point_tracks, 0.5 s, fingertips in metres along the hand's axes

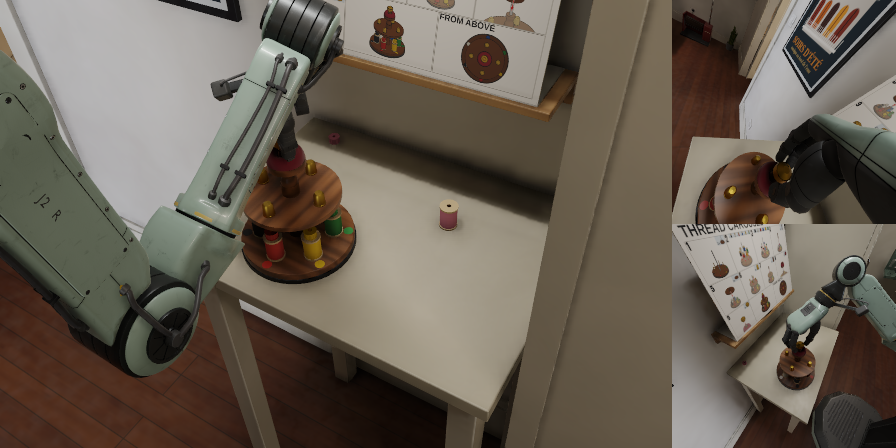R -76 -122 973, 8 70 71, -33 -65 69, 33, tips 19 30 149, 31 82 150, 8 82 150, -13 48 80. Camera 800, -8 -71 -70
0: (268.3, 63.8, 0.888)
1: (286.4, 147.9, 0.955)
2: (276.3, 126.9, 0.991)
3 thumb: (0.019, 0.030, 0.149)
4 index: (0.031, 0.082, 0.150)
5 middle: (0.008, 0.082, 0.150)
6 ring: (-0.013, 0.048, 0.080)

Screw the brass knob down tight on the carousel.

0: (269.9, 62.7, 0.888)
1: (291.0, 142.8, 0.961)
2: (272.9, 130.9, 0.984)
3 thumb: (0.020, 0.038, 0.148)
4 index: (0.031, 0.075, 0.150)
5 middle: (0.008, 0.077, 0.149)
6 ring: (-0.013, 0.048, 0.079)
